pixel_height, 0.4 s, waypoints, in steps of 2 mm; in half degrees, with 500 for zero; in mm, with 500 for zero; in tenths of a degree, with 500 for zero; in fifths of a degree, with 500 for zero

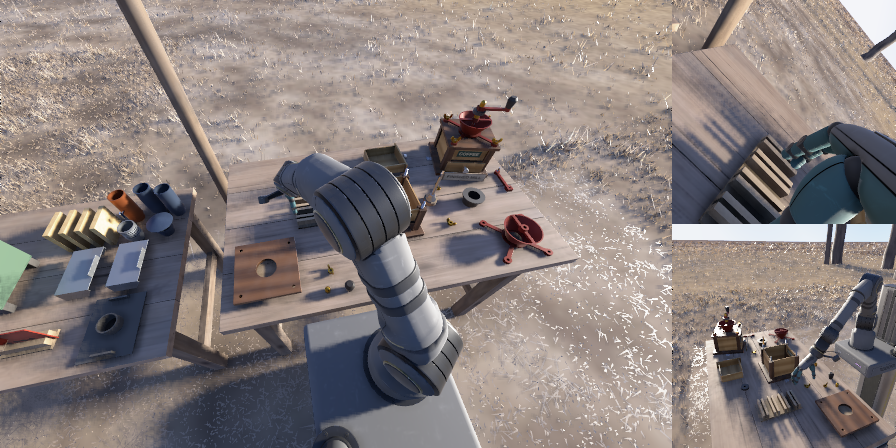R -128 582 509, 0 100 1, -19 -1 98, 80, tips 13 -7 104, 18 85 106, 3 86 105. Base. Head -11 54. Camera 1526, 0 81 58, 100 0 0

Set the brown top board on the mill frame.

R262242428498499500501t500500501i500500500m500501500 B500500500 E500499
